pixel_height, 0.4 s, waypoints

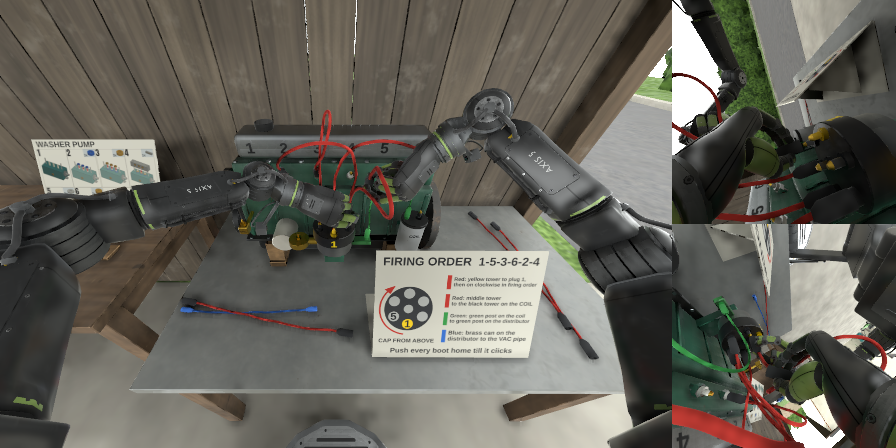R 79 255 426, -78 34 53, -21 66 -72, 12, tips 14 32 124, 24 59 125, 5 61 125, -10 43 56, -22 42 51. L 27 356 440, 60 53 60, -70 -1 71, 13, tips 16 -32 124, 24 -59 126, 6 -61 124, -10 -43 56, -22 -42 51. Base. Head 0 41. Camera 676, 0 66 75, 100 0 0

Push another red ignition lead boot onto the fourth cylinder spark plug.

R371181421500500500488t503529488i497486494m500486493r500500500l500500500 L347213320503497490487t505471488i497514494m499512495r500501500l501500500 B500500500
